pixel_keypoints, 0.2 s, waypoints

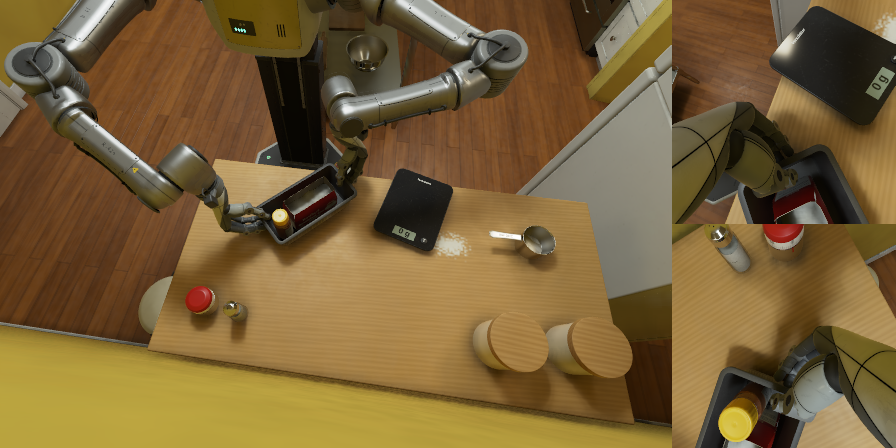R -187 -8 810, 81 12 58, -50 66 56, 16, tips 16 35 134, 25 67 135, 6 67 135, -11 66 131. L 22 -116 866, -33 82 46, -63 17 -76, 15, tips 16 -35 134, 25 -68 135, 6 -65 135, -11 -65 131. Camera 798, 0 -41 -91

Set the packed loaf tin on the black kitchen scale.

R378484500429489503425500497t500499500i500492500m500499500r500499500 L523373501504436504510434496t501493500i500506500m500501499r500501499
